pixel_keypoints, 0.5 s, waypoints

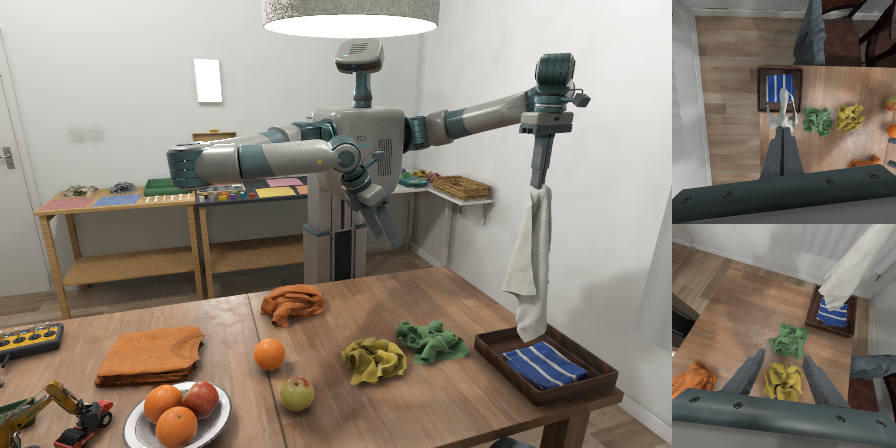R 131 35 1058, 44 75 49, 46 28 -84, 70. L 499 -105 1019, 0 95 31, -88 14 -44, 2. Base. Camera 712, 0 -95 -32

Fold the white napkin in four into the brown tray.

R531465500 L685359544676430544680429541 B500500500
